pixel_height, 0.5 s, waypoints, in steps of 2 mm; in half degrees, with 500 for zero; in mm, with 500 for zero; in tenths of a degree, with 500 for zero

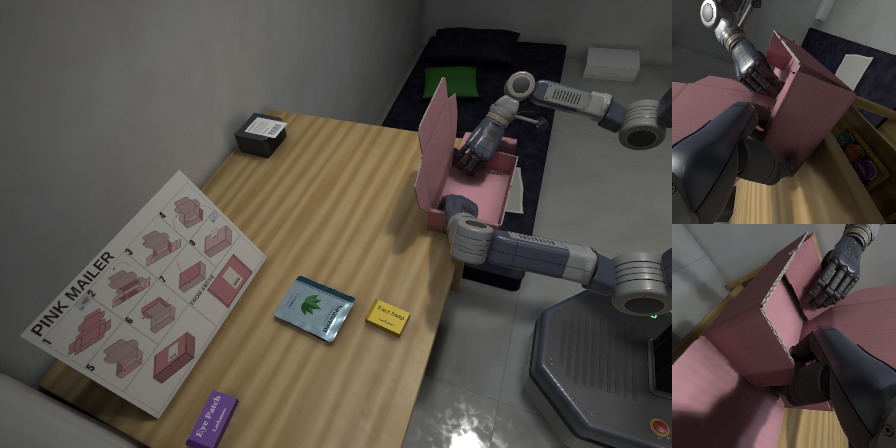R 257 813 849, -42 90 12, -40 -7 -91, 0, tips 19 42 122, 20 54 126, 5 50 124, -12 46 120, -27 47 109. L 168 797 647, -32 86 40, -49 21 -84, 37, tips 15 -34 125, 21 -88 125, 4 -84 125, -12 -77 122, -27 -67 110. Base. Camera 1613, -10 76 65, 99 14 0

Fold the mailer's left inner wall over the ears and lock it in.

R468174390501500498501t501532482i498476488m500491495r500499499l500500500 L448224407500500500463t505464482i499524498m500512498r500497500l500485500 B500500500
